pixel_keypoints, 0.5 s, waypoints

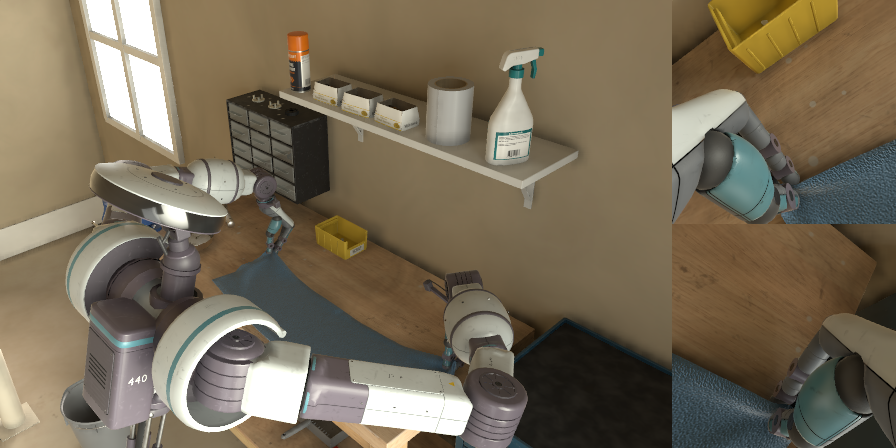R 306 366 1763, -32 93 17, 66 9 74, 0, tips 21 42 154, 30 61 155, 7 59 153. L -213 85 2270, -29 93 22, -68 -4 -73, 0, tips 21 -43 154, 30 -62 155, 6 -61 153. Camera 1255, -3 -86 -50

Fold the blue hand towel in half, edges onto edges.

R629642501611703501615703501t503522491i499493495m499503498 L447488500435535501439536501t503478491i499510495m500499498
